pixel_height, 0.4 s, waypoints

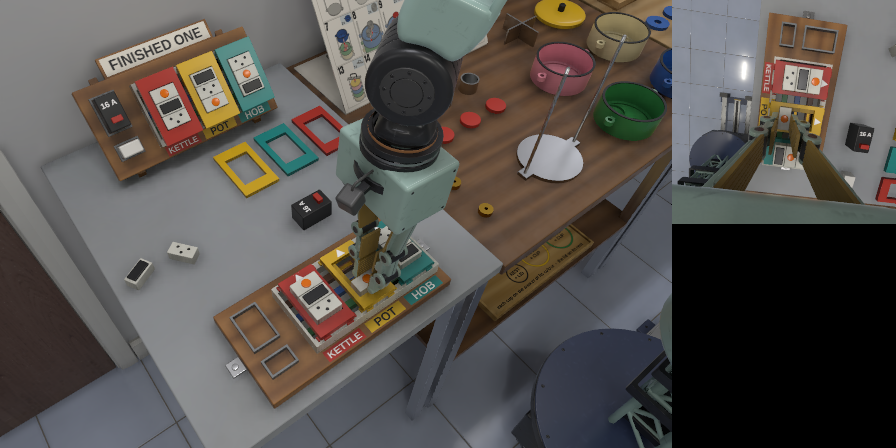R 60 669 432, -6 100 -5, -60 0 80, 21. Base. Camera 747, 1 79 61, 100 -1 0

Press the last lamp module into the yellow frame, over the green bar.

R371269079500500500515 B500500500
